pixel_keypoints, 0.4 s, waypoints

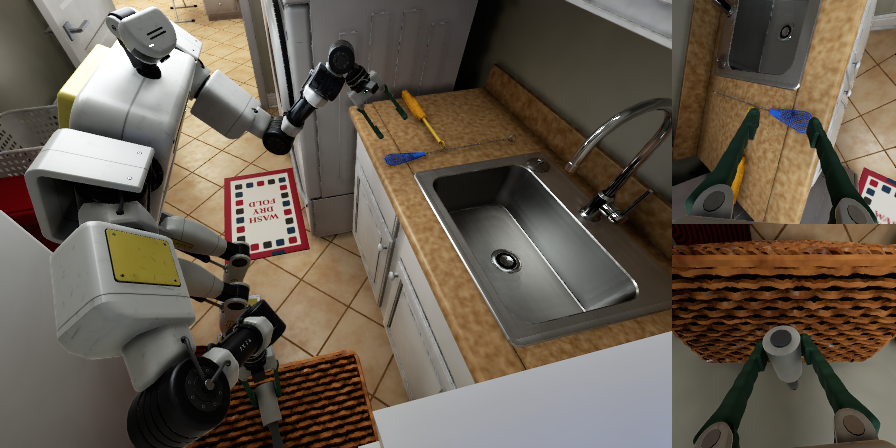R -197 480 898, 9 87 48, 93 -25 28, 49. L 173 -315 1007, 63 59 50, -76 58 28, 76. Camera 1686, -1 -64 -77

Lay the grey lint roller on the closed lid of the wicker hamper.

R422712511421759512441748509 L531305500
